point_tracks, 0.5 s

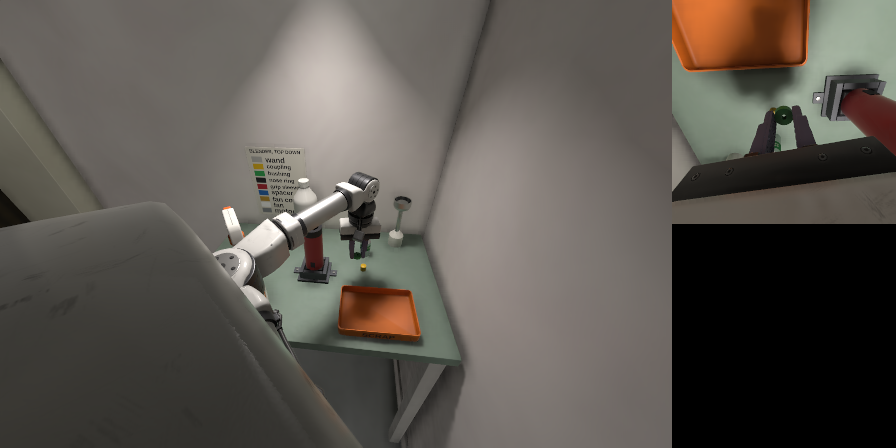R 66 92 689, -1 82 57, -100 4 -8, 24. Base. Head 46 35. Camera 1479, 0 -82 -57
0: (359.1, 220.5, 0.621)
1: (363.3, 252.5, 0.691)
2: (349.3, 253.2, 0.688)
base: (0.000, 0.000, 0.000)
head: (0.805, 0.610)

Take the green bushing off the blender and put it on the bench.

0: (359.8, 243.8, 0.666)
1: (362.7, 273.1, 0.731)
2: (351.4, 270.7, 0.739)
